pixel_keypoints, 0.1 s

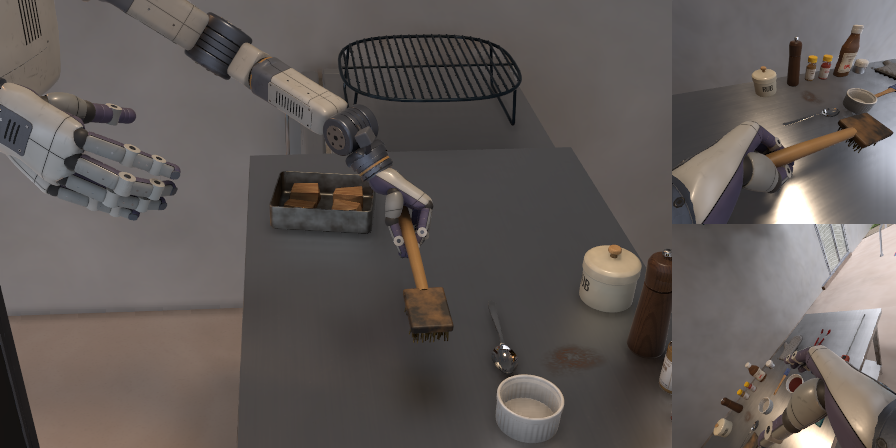R -184 -76 853, 77 9 63, 48 56 -67, 96, tips 15 -12 123, 21 106 124, 4 106 125, -13 107 122, -28 104 102. L 116 44 1458, -7 100 -6, -100 -7 -3, 0, tips 16 -44 122, 21 -51 124, 5 -42 122, -13 -47 122, -27 -49 108. Base. Camera 883, 0 -85 -53

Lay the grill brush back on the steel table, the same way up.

R184351500288337500330427500 L599457494582565495597567494t504479490i497524487m500503498r500500500 B500500500
